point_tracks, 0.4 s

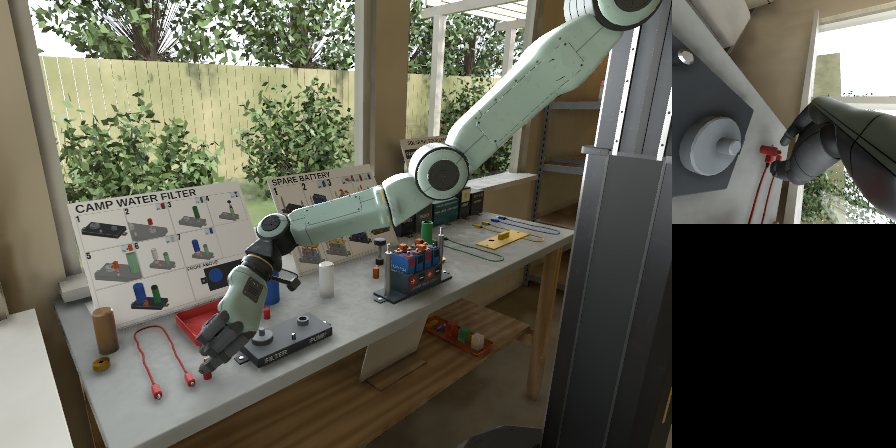R -230 237 745, -68 74 3, 25 28 -93, 17, tips 19 31 149, 20 82 150, 8 52 90, -13 48 79. Base. Camera 481, -1 -96 -28
0: (251.7, 306.1, 0.741)
1: (207.2, 349.1, 0.762)
2: (206.6, 360.8, 0.728)
3: (0.019, 0.031, 0.149)
4: (0.020, 0.082, 0.150)
5: (0.008, 0.052, 0.090)
6: (-0.013, 0.048, 0.079)
base: (0.000, 0.000, 0.000)

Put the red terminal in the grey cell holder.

0: (252.0, 313.8, 0.746)
1: (207.8, 356.4, 0.767)
2: (207.2, 368.3, 0.733)
4: (0.019, 0.082, 0.150)
6: (-0.013, 0.048, 0.080)
